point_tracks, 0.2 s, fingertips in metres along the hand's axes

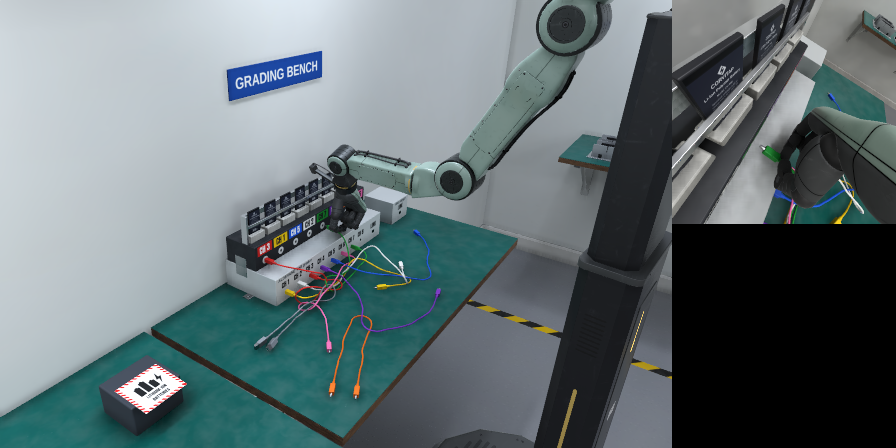R 5 28 1648, -31 92 23, 58 -1 81, 0, tips 22 47 130, 25 64 132, 8 55 74, -14 52 66. Base. Camera 860, 2 -90 -45
0: (349.0, 195.6, 1.620)
1: (334.6, 232.2, 1.640)
2: (338.4, 232.1, 1.656)
3 thumb: (0.022, 0.047, 0.130)
4 index: (0.025, 0.064, 0.132)
5 middle: (0.008, 0.055, 0.074)
6 ring: (-0.014, 0.052, 0.066)
base: (0.000, 0.000, 0.000)

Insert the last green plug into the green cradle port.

0: (348.2, 195.8, 1.621)
1: (333.9, 232.4, 1.641)
2: (337.6, 232.3, 1.657)
3 thumb: (0.025, 0.063, 0.120)
4 index: (0.029, 0.048, 0.121)
6 ring: (-0.014, 0.053, 0.065)
